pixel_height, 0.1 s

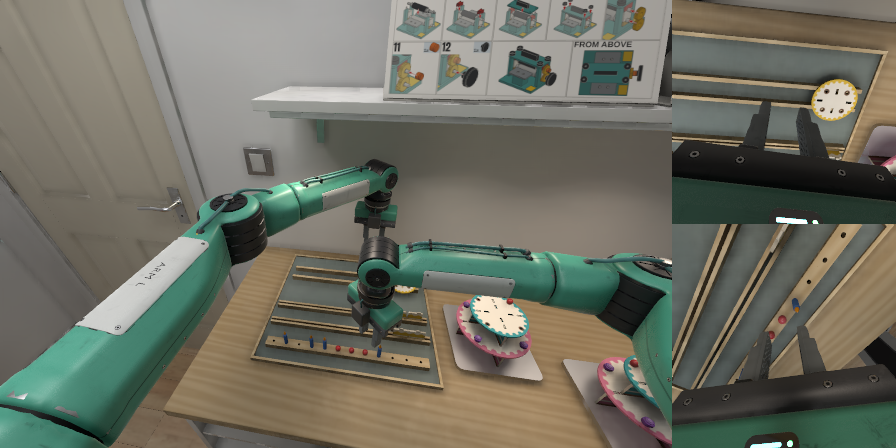R 74 512 335, 0 100 -1, 59 0 -81, 30. L 109 464 601, 0 100 0, 97 0 -24, 30. Base. Camera 610, 0 55 83, 100 0 0

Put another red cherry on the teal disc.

R365338082500500501500 L372241147 B500500500
